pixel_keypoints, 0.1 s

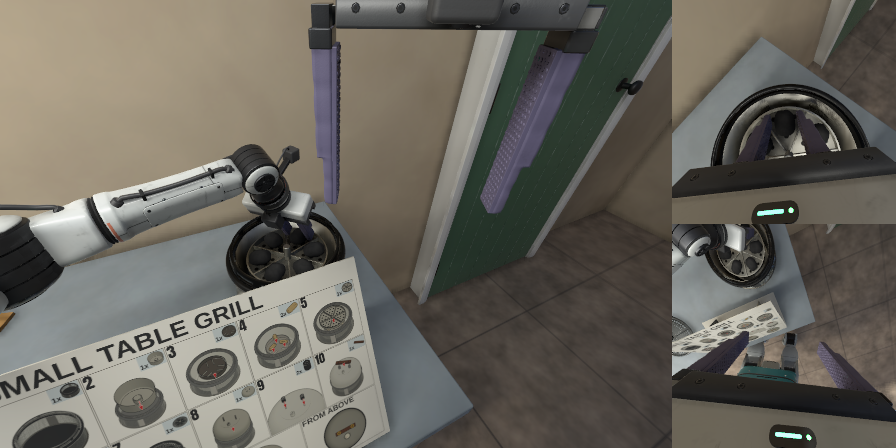R 66 -30 248, 0 77 63, 99 6 -8, 128. L -90 18 680, 15 40 90, 95 20 -24, 46. Base. Camera 553, 0 -77 -63

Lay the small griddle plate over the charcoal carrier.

L443463472474504477447495477 B500500500
